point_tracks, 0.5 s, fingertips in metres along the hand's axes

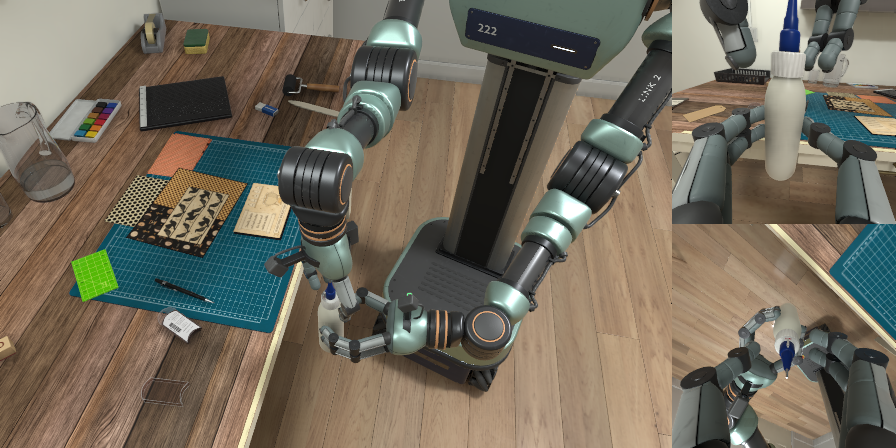R -4 106 765, 8 67 74, -48 -62 62, 54, tips 0 -35 145, 12 36 146, -12 36 146. L -5 153 820, -99 -5 14, 13 -74 66, 32, tips 0 25 145, 12 -24 146, -12 -25 146. Camera 833, 0 -66 -75
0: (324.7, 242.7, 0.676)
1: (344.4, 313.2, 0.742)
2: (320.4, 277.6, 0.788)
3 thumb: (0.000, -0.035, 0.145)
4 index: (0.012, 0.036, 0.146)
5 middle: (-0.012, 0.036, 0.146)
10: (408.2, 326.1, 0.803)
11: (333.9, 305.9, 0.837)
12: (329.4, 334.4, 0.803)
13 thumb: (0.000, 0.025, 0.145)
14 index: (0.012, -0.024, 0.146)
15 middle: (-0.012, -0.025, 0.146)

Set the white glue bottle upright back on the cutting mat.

0: (329.9, 237.2, 0.686)
1: (348.2, 310.5, 0.746)
2: (315.9, 280.1, 0.789)
3 thumb: (0.000, -0.037, 0.145)
5 middle: (-0.012, 0.037, 0.146)
10: (408.2, 325.9, 0.802)
11: (333.3, 309.7, 0.831)
12: (330.0, 330.0, 0.807)
13 thumb: (0.000, -0.007, 0.130)
14 index: (0.012, 0.005, 0.134)
15 middle: (-0.012, 0.004, 0.134)
